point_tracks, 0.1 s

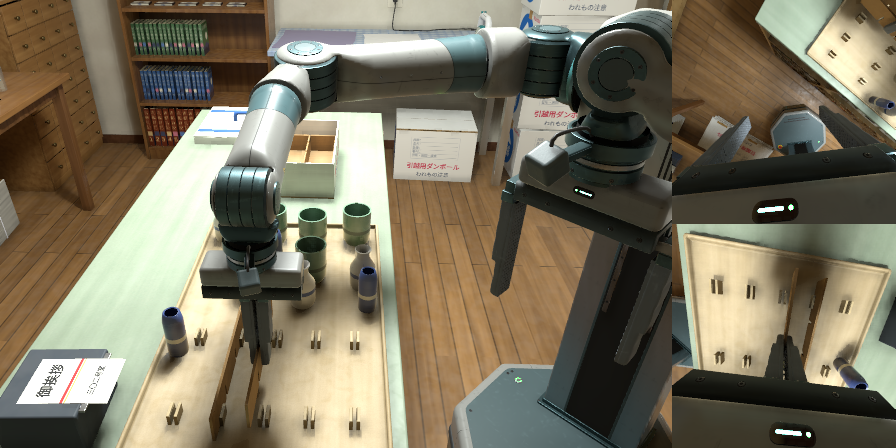R -109 187 785, -1 85 52, -100 -2 2, 3. L 232 93 563, 0 85 53, -68 -39 62, 128. Base. Camera 632, 0 -85 -53
0: (253.6, 286.8, 0.723)
1: (267.7, 352.3, 0.785)
2: (251.7, 351.9, 0.786)
10: (586.9, 213.0, 0.500)
11: (496.8, 279.8, 0.609)
12: (631.0, 350.0, 0.517)
base: (0.000, 0.000, 0.000)

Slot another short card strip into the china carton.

0: (251.9, 269.8, 0.708)
1: (265.3, 337.8, 0.771)
2: (251.3, 337.5, 0.772)
10: (587.3, 212.8, 0.500)
11: (497.0, 279.5, 0.609)
12: (631.1, 349.9, 0.517)
base: (0.000, 0.000, 0.001)
